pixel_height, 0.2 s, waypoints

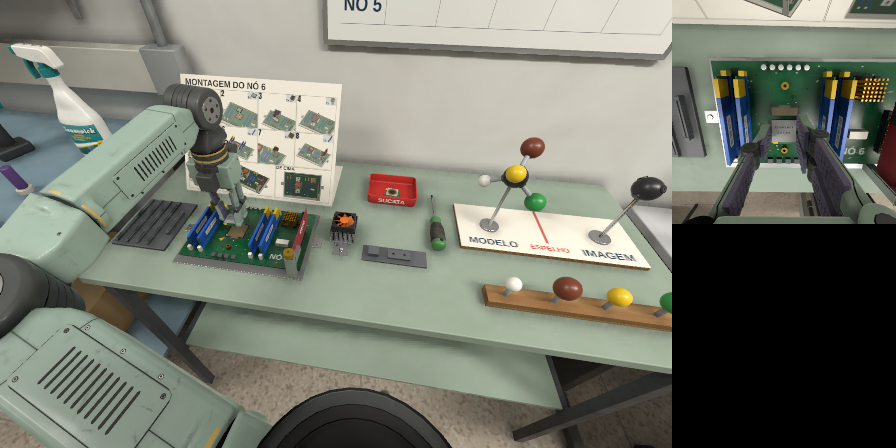R -239 458 479, 0 100 0, 99 0 -16, 30. Base. Head 9 46. Camera 529, 0 72 70, 100 0 0

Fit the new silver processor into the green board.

R233218054501500500496 B500500500 E498500
